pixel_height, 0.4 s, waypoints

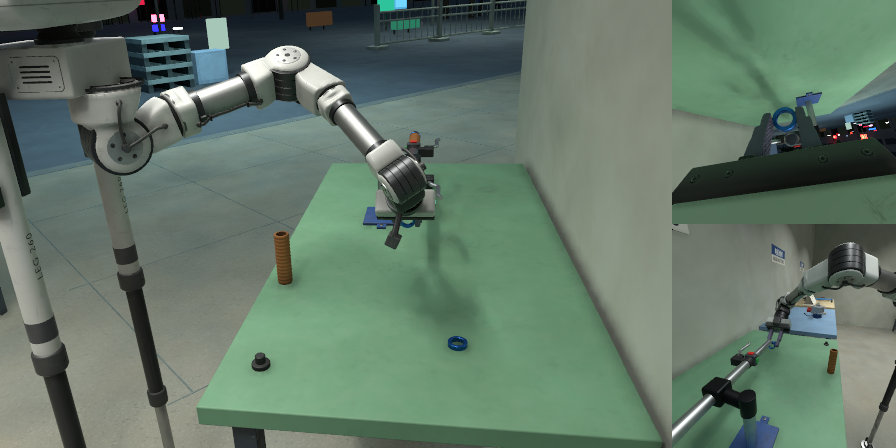R 128 452 1101, 12 65 75, -99 1 15, 32. Base. Camera 578, -2 38 92, 100 4 0

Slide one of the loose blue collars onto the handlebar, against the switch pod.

R406207149501499501468 B500500500
